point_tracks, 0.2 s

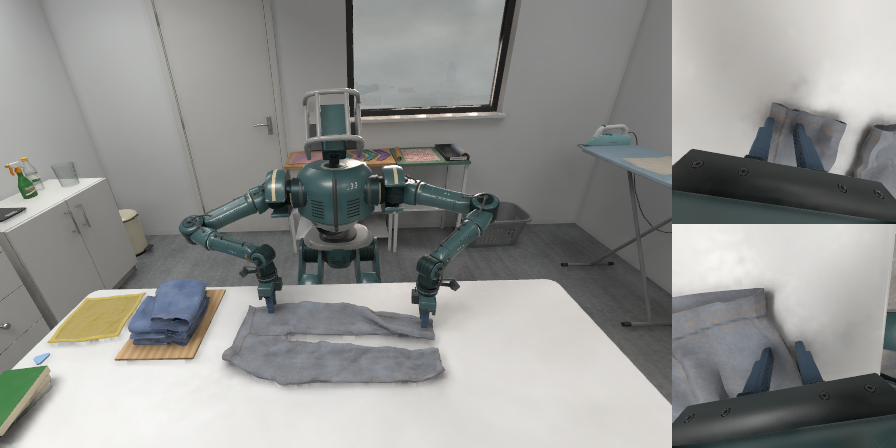R -224 287 1171, 4 88 47, 1 -47 88, 32. L 285 311 1081, 4 88 47, -15 47 -87, 28. Base. Camera 803, -4 -89 -46
0: (266.3, 277.1, 1.115)
1: (269.8, 309.8, 1.149)
2: (272.4, 299.8, 1.194)
10: (426.1, 289.9, 1.025)
11: (423.4, 324.5, 1.060)
12: (422.2, 313.8, 1.102)
base: (0.000, 0.000, 0.000)

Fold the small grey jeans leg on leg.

0: (266.4, 277.9, 1.113)
1: (270.0, 310.1, 1.149)
2: (272.4, 301.0, 1.190)
10: (426.1, 290.2, 1.025)
11: (423.3, 324.2, 1.063)
12: (422.3, 314.6, 1.100)
